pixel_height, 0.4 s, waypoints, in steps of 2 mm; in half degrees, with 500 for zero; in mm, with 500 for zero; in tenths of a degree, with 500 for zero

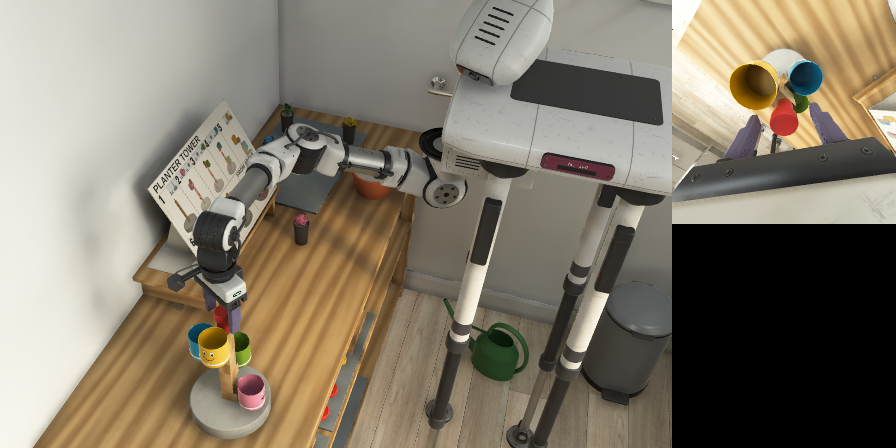R -185 1084 961, 0 100 0, -68 0 73, 68. Base. Camera 2164, 2 66 75, 100 -4 0

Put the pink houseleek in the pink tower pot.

R221299560500500500500 B500500500
